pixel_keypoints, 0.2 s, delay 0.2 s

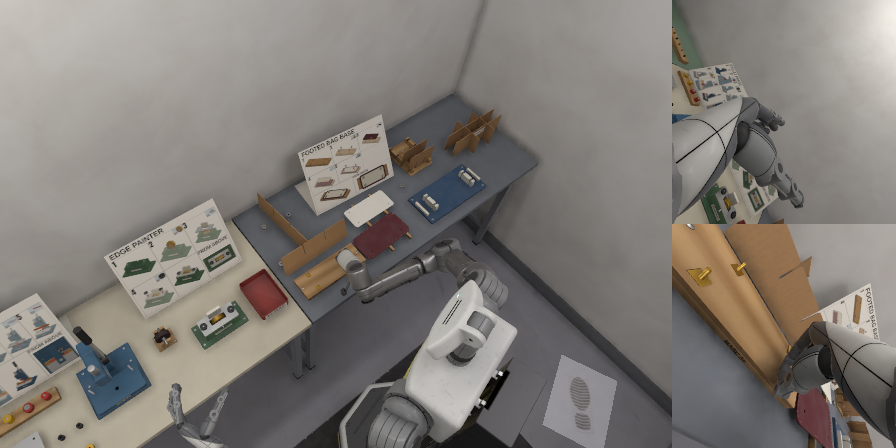R 56 163 1931, 27 22 94, -63 -69 35, 0, tips 19 45 123, 19 57 124, 7 47 73, -11 45 65. L -338 416 1201, 6 -92 39, 100 6 -1, 104, tips 9 10 133, 25 -112 135, 7 -113 135, -11 -113 131. Base. Camera 1735, 4 -54 -84

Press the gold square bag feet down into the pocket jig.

R509548501516561501512555501t501505498i501495498m500501499r500500499 L356826500389749500340745500
